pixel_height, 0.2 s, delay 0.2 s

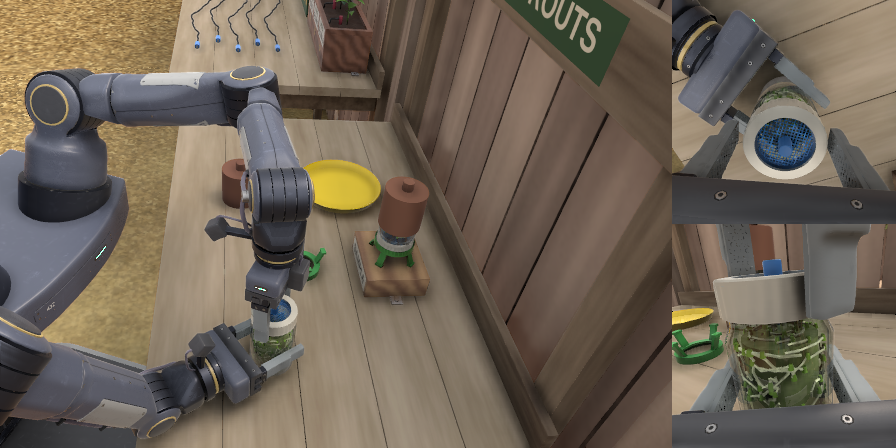R -3 713 570, 78 0 62, 62 0 -78, 70. L -19 645 559, 0 100 0, 29 0 96, 80. Camera 764, 8 63 77, 99 -12 0

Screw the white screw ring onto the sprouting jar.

R281334050500500500490 L272310121500411500500
